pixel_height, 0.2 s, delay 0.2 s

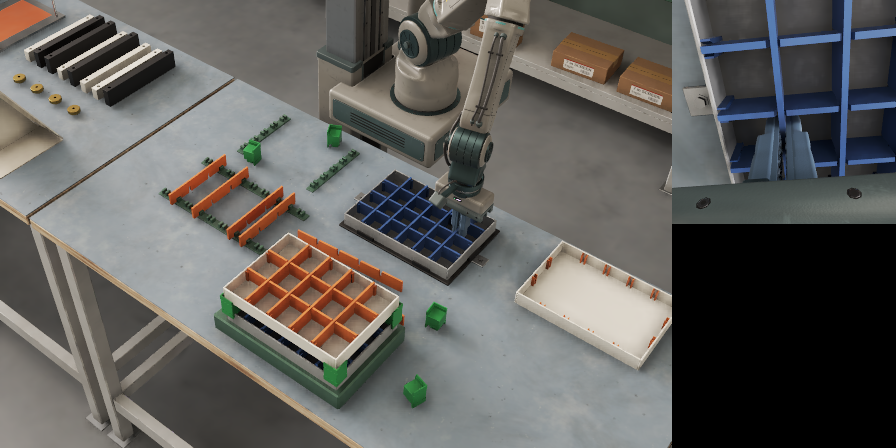R 250 1316 1332, 0 100 0, -78 0 63, 3. Base. Camera 1345, 0 70 72, 100 0 0

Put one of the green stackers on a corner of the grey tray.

R459229034500500500517 B500500500
